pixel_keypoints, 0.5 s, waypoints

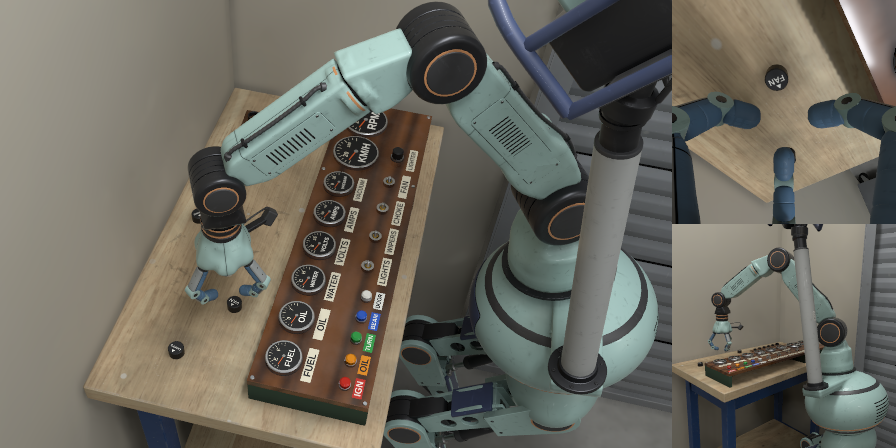R -178 105 1231, -5 65 76, 20 75 -63, 41, tips 0 -28 132, 25 14 133, -24 14 133. Camera 1084, 5 -65 -75

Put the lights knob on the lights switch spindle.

R331602480335648479346688484t500500500i500500500m500500500
